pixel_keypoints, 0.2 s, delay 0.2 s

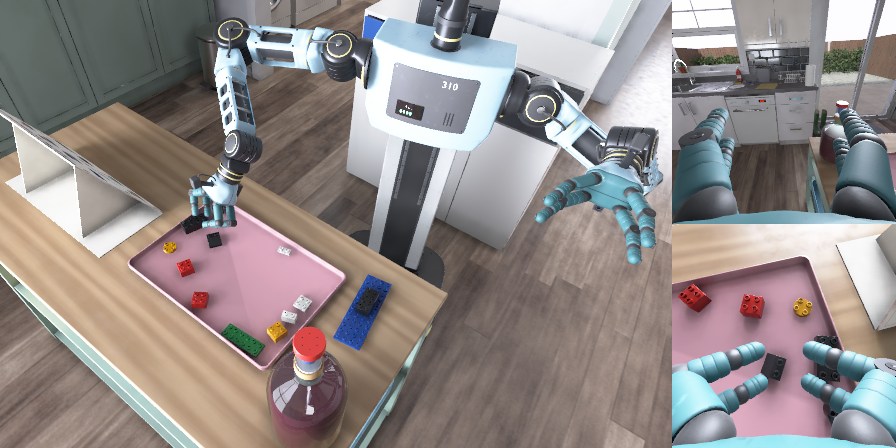R -322 1 1070, -50 80 32, -64 -59 48, 32, tips 19 -24 109, 19 24 109, -19 24 109, -19 -24 109. L 369 4 630, -60 62 -51, -80 -44 40, 112, tips 19 66 131, 19 -66 131, -19 -66 131, -19 66 131. Base. Camera 1660, 6 -67 -74

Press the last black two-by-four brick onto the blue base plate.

R367430524351497524342478525t500500500i500500500m500500500r500500500 L775432500708474500802534500 B500500500
